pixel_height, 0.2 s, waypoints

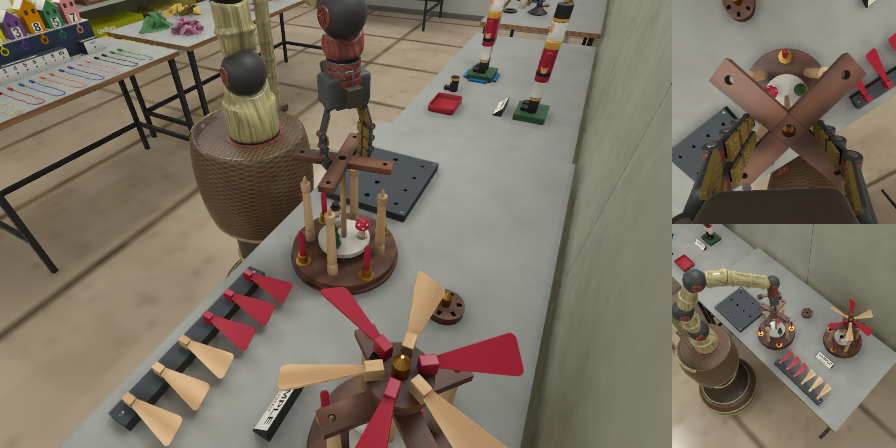R 7 447 727, 0 100 0, -89 0 -45, 77. Base. Camera 726, -2 66 75, 100 3 0

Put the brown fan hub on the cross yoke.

R344169242500500500492 B500500500
